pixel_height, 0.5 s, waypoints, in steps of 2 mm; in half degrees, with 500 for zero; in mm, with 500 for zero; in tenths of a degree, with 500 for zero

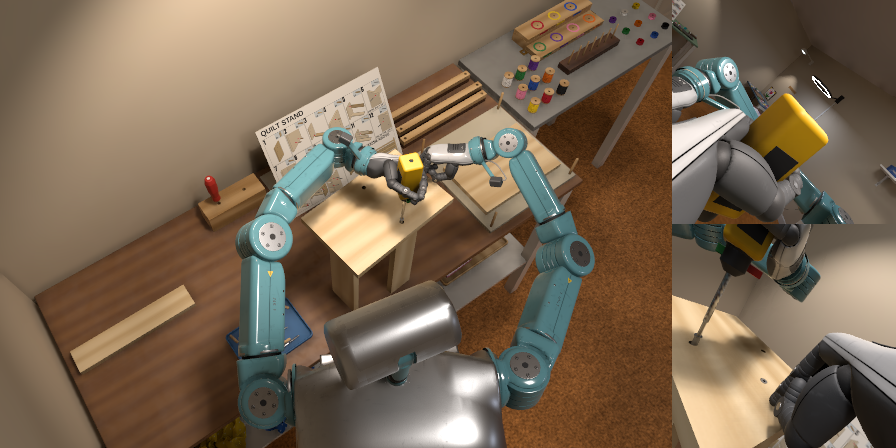R 183 1210 835, -46 88 -13, -87 -42 27, 0, tips 21 44 80, 17 49 125, 6 43 74. L 149 1049 682, 36 -4 -93, -93 -3 -36, 0, tips 19 -38 119, 21 -49 123, 5 -37 119. Base. Camera 2397, -2 86 51, 100 2 0

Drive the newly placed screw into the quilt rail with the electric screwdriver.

R421182586498500498500t500500500i500491496m500499500 L420198673503500502500t501478491i498523487m500502499 B500500500
